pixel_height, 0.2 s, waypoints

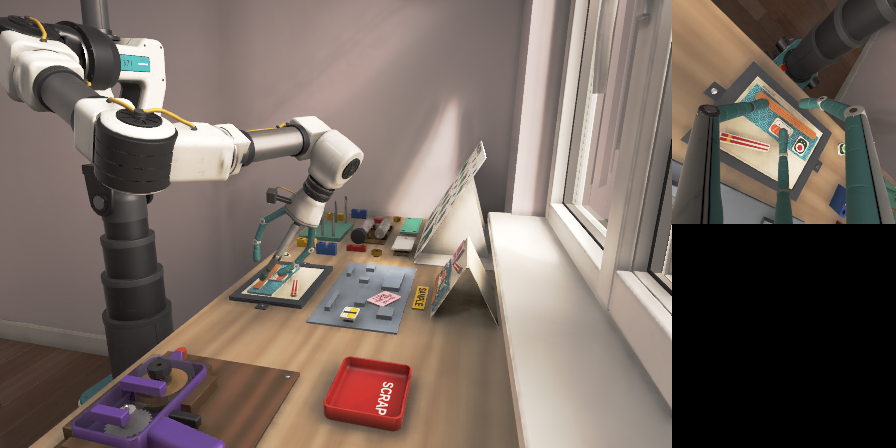R -149 353 922, -52 83 18, 10 -15 98, 53, tips 0 -33 200, 28 16 200, -30 16 201. Base. Camera 395, 0 27 96, 100 1 0

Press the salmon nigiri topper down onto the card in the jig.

R268259062500500500503t500500500i500500500m497501500 B500500500
